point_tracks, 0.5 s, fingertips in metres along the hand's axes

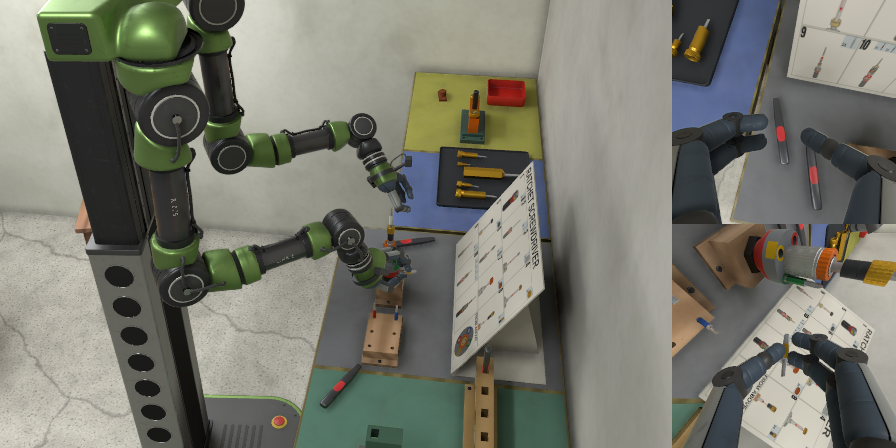R 151 110 1801, 68 12 73, 20 -98 -3, 3, tips 0 -7 146, 12 17 146, -12 9 146. L 190 -48 2049, 59 65 49, -4 62 -78, 32, tips 0 25 130, 12 -24 131, -12 -24 131. Base. Camera 2223, -2 -78 -62
0: (367.1, 266.8, 1.714)
1: (399.9, 275.7, 1.801)
2: (402.0, 265.8, 1.801)
3 thumb: (0.000, -0.007, 0.146)
4 index: (0.012, 0.017, 0.146)
5 middle: (-0.012, 0.009, 0.146)
10: (382.1, 173.4, 1.991)
11: (408.2, 210.7, 2.029)
12: (407.6, 198.7, 2.069)
13 thumb: (0.000, 0.025, 0.130)
14 index: (0.012, -0.024, 0.131)
15 middle: (-0.012, -0.024, 0.131)
base: (0.000, 0.000, 0.000)

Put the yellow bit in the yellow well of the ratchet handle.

0: (370.8, 249.3, 1.709)
1: (390.6, 265.0, 1.811)
2: (387.4, 257.4, 1.819)
3 thumb: (0.000, -0.004, 0.144)
5 middle: (-0.012, 0.003, 0.143)
10: (382.1, 173.4, 1.991)
11: (408.2, 210.7, 2.028)
12: (407.5, 198.6, 2.069)
